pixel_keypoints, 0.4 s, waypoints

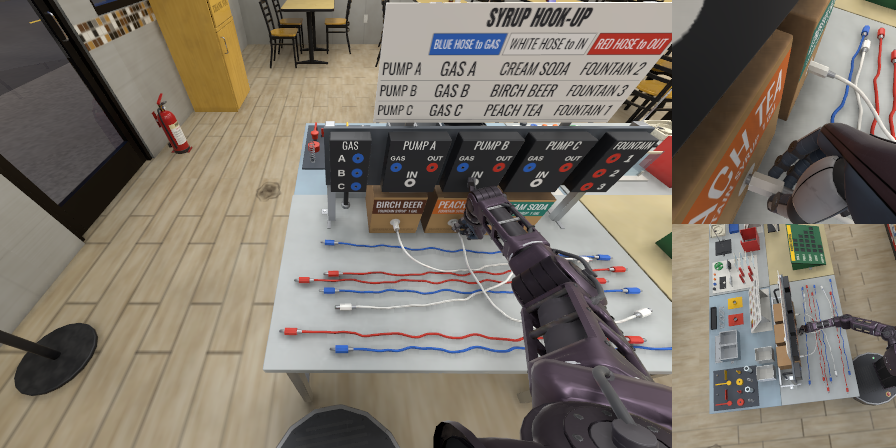R 373 12 786, -37 26 89, 91 31 28, 9, tips 10 30 104, 21 52 106, 4 50 105, -8 36 47, -18 35 43. Base. Head -9 49. Camera 660, 0 -66 -75

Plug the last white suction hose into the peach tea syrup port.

R651488509614498513619501510t508535479i496482492m500482490r500499500l500500500 B500500500 E500500
